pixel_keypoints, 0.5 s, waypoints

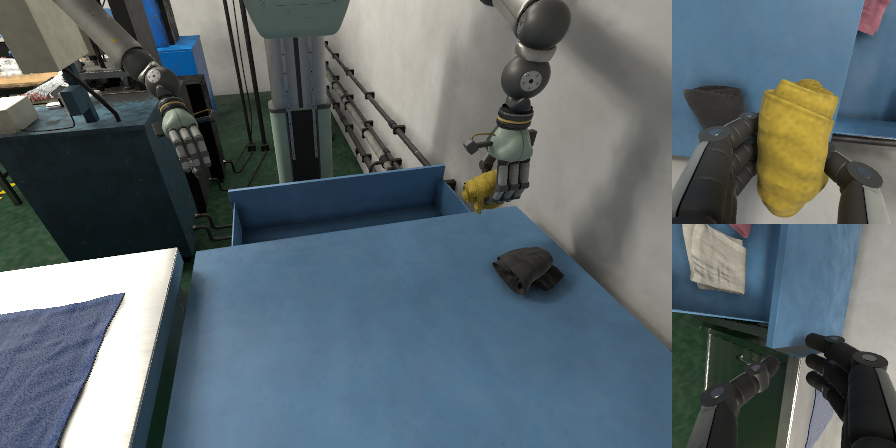R -330 -133 815, 41 91 -12, 31 -26 -91, 27, tips 0 -14 145, 23 31 147, 0 31 147, -23 31 147. L 341 -68 738, 4 82 57, -18 -56 81, 26, tips 0 27 144, 23 -16 147, 0 -17 147, -23 -16 147. Base. Camera 1378, -2 -78 -62

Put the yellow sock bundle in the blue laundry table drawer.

R343350500362422504360408496t500499500i500500500m500500500r500500500 L671371500652445496662458503t500499500i500501500m500502500r500501500 B500477500
